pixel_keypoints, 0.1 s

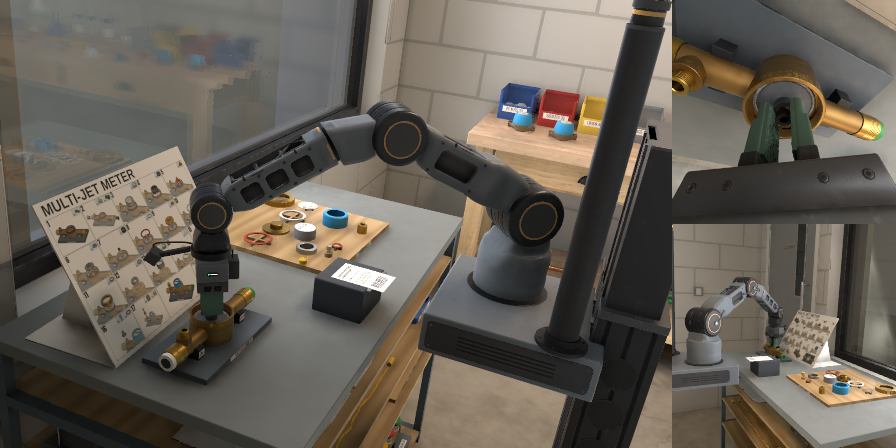R -224 145 1193, -7 92 39, -22 -40 89, 15. Base. Camera 694, 10 -92 -38

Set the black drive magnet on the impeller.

R375533502376629504375616500 B500500500
